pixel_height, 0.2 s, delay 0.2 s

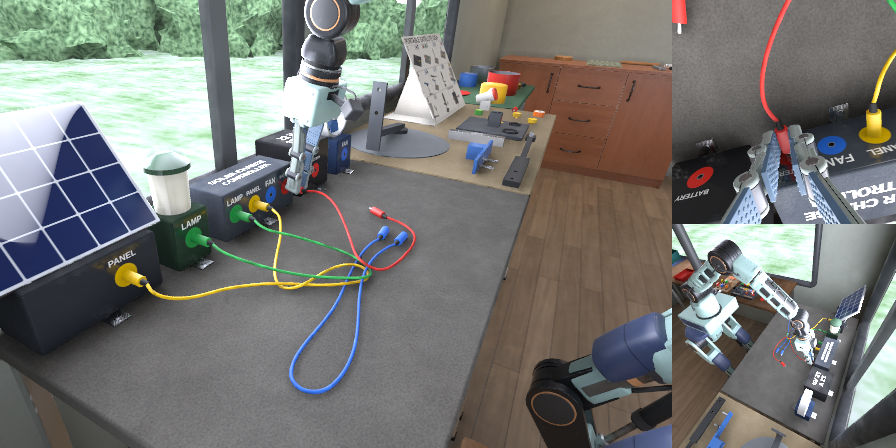R -59 277 710, -20 97 12, -48 1 -88, 12. Base. Camera 338, 2 46 89, 100 -3 0

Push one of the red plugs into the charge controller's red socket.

R287174064502501504494 B500500500
